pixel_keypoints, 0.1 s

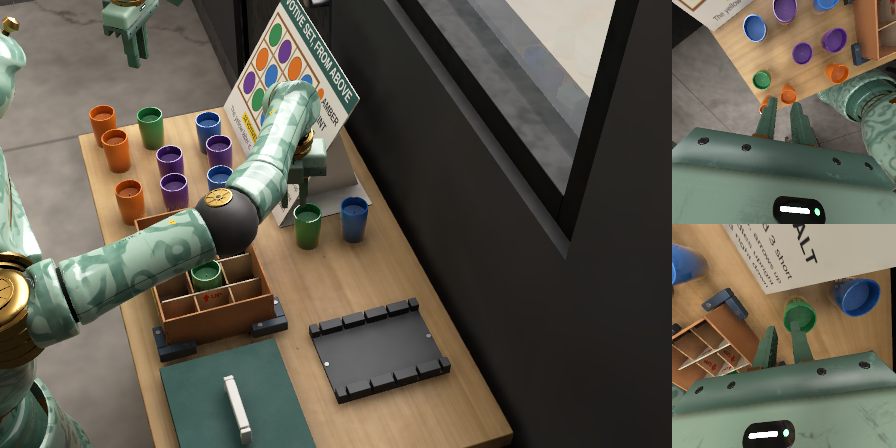R -74 -43 1652, -2 70 71, 100 -4 6, 20. L -354 -300 1683, -2 70 71, -35 66 -66, 20. Base. Camera 1258, 2 -70 -71

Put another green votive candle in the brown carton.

R457405512447481512469479512 L293162500 B500500500
